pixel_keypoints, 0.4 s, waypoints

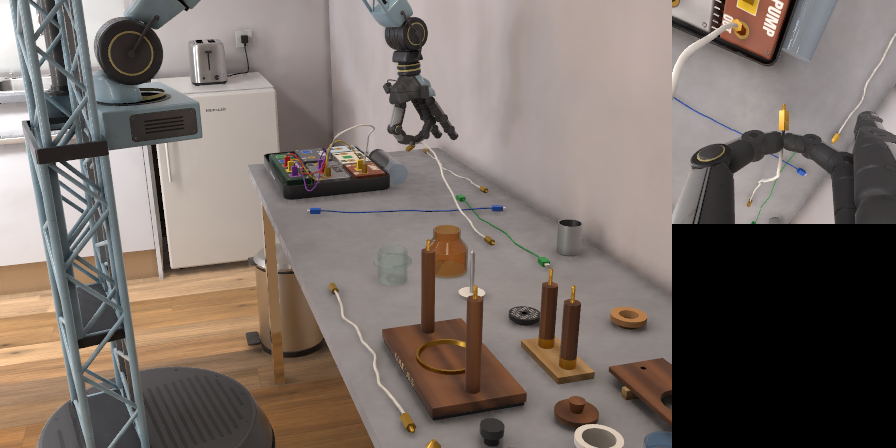R 206 -214 1939, 11 94 32, 83 -27 48, 0, tips 0 -12 159, 30 103 173, 0 7 162, -30 107 171. Base. Camera 599, -3 -94 -33

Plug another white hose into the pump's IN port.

R554295551560361537567359536t500508494i500505497m500486491r500501499 B500500500
